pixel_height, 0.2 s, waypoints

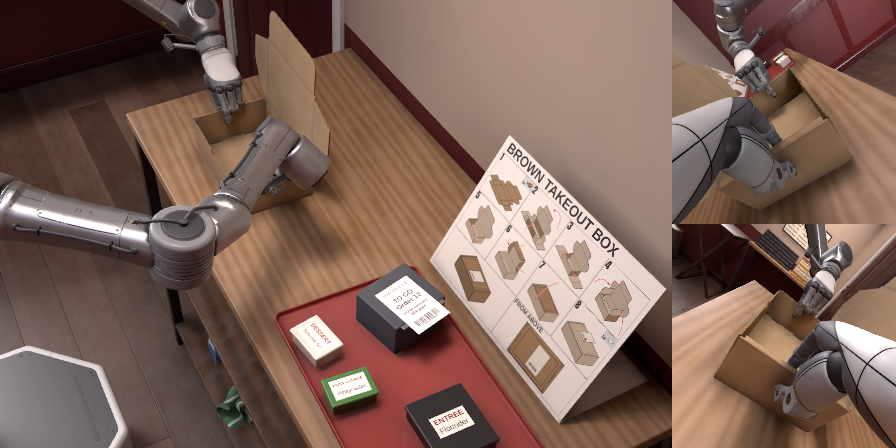R -139 1278 1405, -7 98 20, -41 -21 89, 0, tips 18 44 131, 18 62 134, 7 49 68, -12 46 60. L -253 1273 1634, 10 98 -18, -45 21 87, 0, tips 17 -42 132, 18 -61 133, 7 -49 68, -11 -47 61. Base. Camera 1333, -1 70 71, 100 1 0

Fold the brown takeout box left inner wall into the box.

R271195033498500501501t503531483i506465481m500500501r500500500 L227121047500500500500t503467483i505531482m500501501r500500500
